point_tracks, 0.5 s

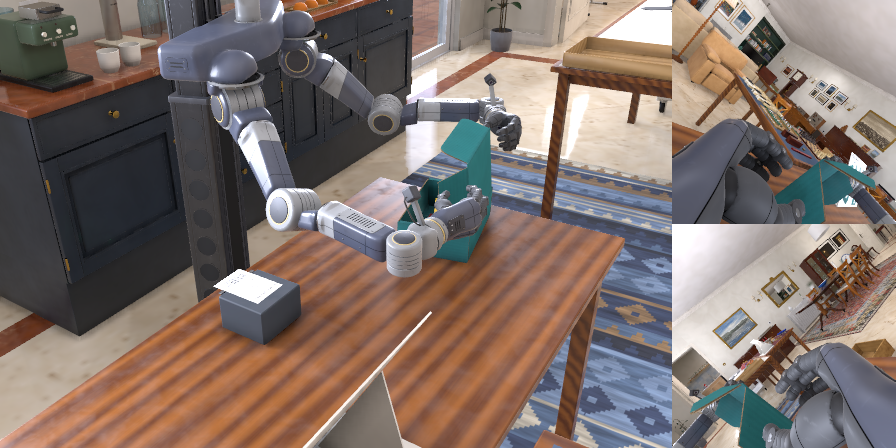R 253 -63 1447, 10 -43 90, 98 -13 -17, 33, tips 15 23 124, 21 70 125, 4 71 125, -12 72 122, -27 74 109. L 387 -224 1733, -63 43 -65, -76 -13 64, 33, tips 15 -23 124, 21 -71 125, 4 -71 125, -13 -72 122, -27 -74 109. Base. Camera 1596, -3 -88 -48
0: (461.3, 217.3, 1.339)
1: (444.6, 194.4, 1.451)
2: (470.4, 190.9, 1.443)
3: (0.015, 0.023, 0.124)
4: (0.021, 0.070, 0.125)
5: (0.004, 0.071, 0.125)
6: (-0.012, 0.072, 0.122)
7: (-0.027, 0.074, 0.109)
10: (513.2, 116.6, 1.812)
11: (481.5, 132.0, 1.750)
12: (500.7, 133.1, 1.716)
13: (0.015, -0.023, 0.124)
14: (0.021, -0.071, 0.125)
15: (0.004, -0.071, 0.125)
16: (-0.013, -0.072, 0.122)
17: (-0.027, -0.074, 0.109)
base: (0.000, 0.000, 0.000)

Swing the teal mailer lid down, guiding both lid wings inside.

0: (468.2, 204.3, 1.385)
1: (451.4, 183.1, 1.497)
2: (476.6, 179.6, 1.488)
4: (0.021, 0.071, 0.125)
10: (509.4, 123.8, 1.765)
11: (476.5, 140.0, 1.705)
12: (496.3, 141.3, 1.670)
13: (0.015, -0.023, 0.125)
14: (0.021, -0.070, 0.126)
16: (-0.013, -0.071, 0.122)
17: (-0.027, -0.073, 0.109)
